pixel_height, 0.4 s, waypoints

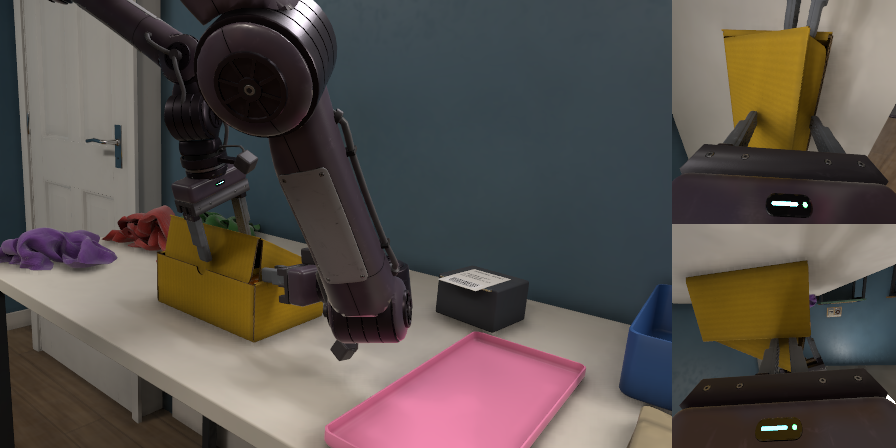R -77 227 749, -70 16 69, -70 0 -71, 14. L -169 201 823, 19 95 24, -59 31 -75, 76. Base. Camera 330, 1 19 98, 100 -6 0

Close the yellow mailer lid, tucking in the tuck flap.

R279270109498500499500 L217247121491501507499 B500500500
